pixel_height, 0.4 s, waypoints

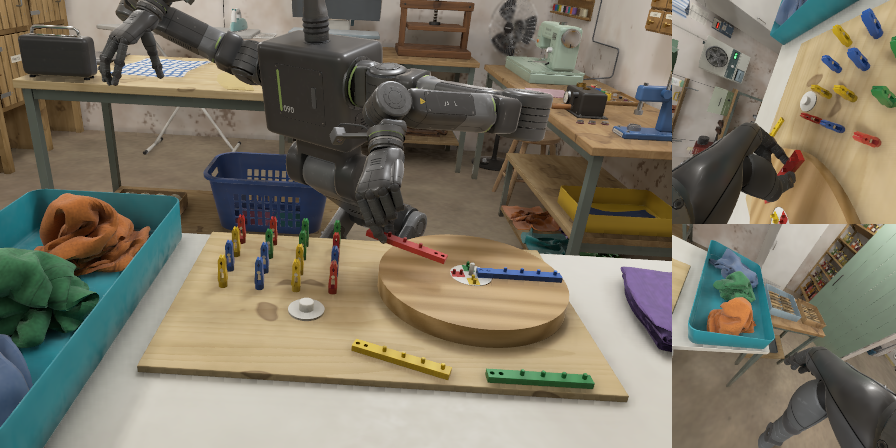R -428 237 1243, 0 100 0, -62 0 -79, 96, tips 15 -12 123, 21 106 124, 4 106 125, -13 107 122, -28 104 102. L 102 404 847, 33 93 -17, 46 0 89, 4, tips 15 -34 124, 15 -61 125, 7 -45 63, -10 -43 56, -22 -41 51. Base. Camera 510, 2 42 91, 100 -4 0

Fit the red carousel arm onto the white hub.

R136076273500500500500 L399248085500451499496t501484494i502516494m500500501r500500500l500500500 B500500500
